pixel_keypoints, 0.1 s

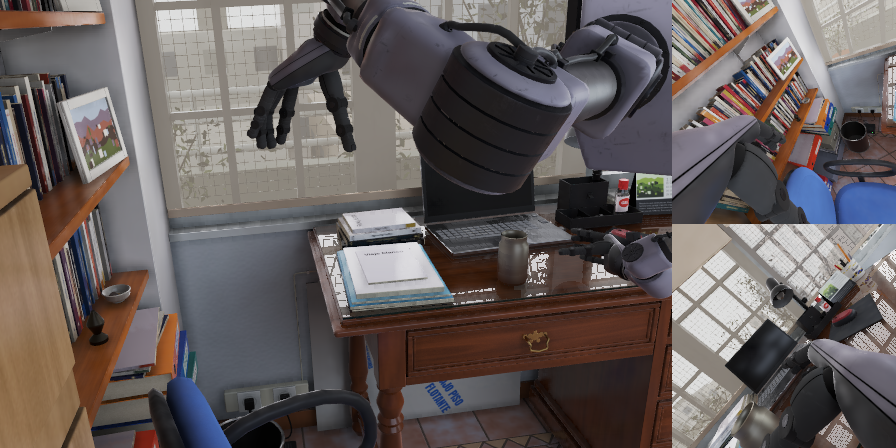R 556 45 1405, -82 -8 56, 56 -31 77, 96, tips 15 -13 123, 26 104 125, 5 107 125, -16 107 122, -39 100 104. L -34 -113 801, 5 94 34, 86 13 -50, 96, tips 15 12 123, 26 -105 124, 5 -106 125, -16 -106 122, -40 -102 103. Base. Camera 1490, -5 -94 -34

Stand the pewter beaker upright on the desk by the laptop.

done
